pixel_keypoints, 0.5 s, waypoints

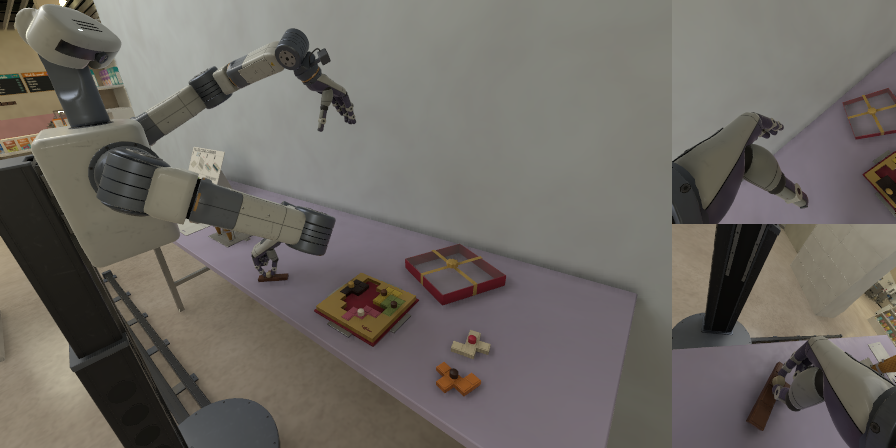R -232 164 1090, 11 90 43, -99 12 -1, 5, tips 15 32 124, 16 59 126, 7 44 70, -10 40 62, -21 39 56. L 3 -289 921, 11 90 43, -77 35 -53, 96, tips 15 12 123, 21 -106 124, 4 -106 125, -13 -107 122, -28 -104 102. Base. Camera 622, -11 -90 -43

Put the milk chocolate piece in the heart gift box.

R423518494433565494429565494t501514496i502488496m500500495r500501495l500501497 L495281500t500500500 B500500500
